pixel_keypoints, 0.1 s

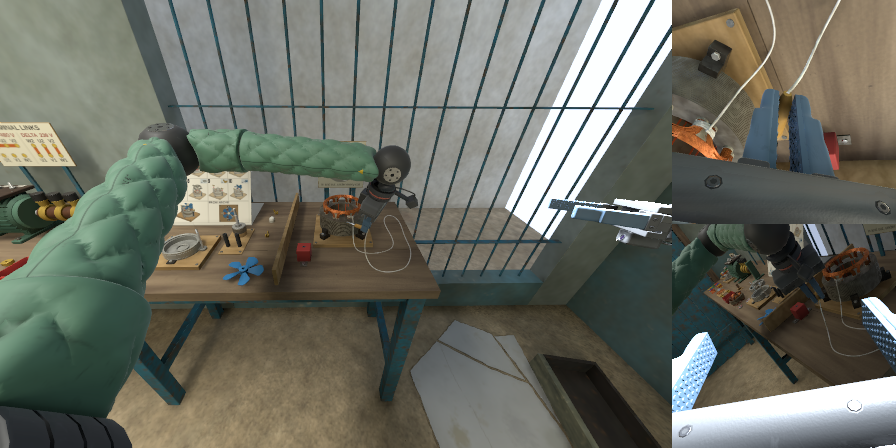R 419 -29 402, -87 -21 45, 49 -20 85, 110. L 90 7 665, -18 68 71, -49 56 -67, 10. Camera 493, 1 -84 -54

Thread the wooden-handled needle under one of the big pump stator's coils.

R832495501747483500718468500 L553446521538494529541490516
